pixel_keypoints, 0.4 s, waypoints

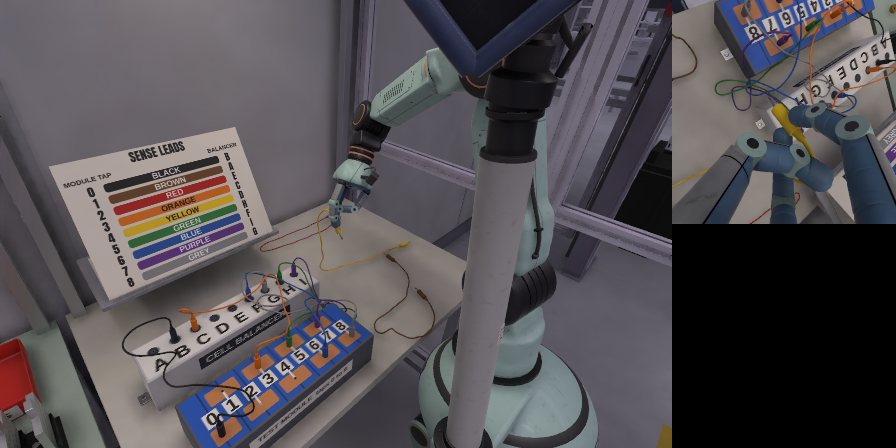R 8 -3 857, -31 95 4, -95 -31 9, 21, tips 0 29 102, 12 6 146, -11 5 145. Base. Camera 742, 3 -84 -54

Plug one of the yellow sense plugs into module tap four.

R504434447496514453486510437t500500500i492499497m509499496 B500500500
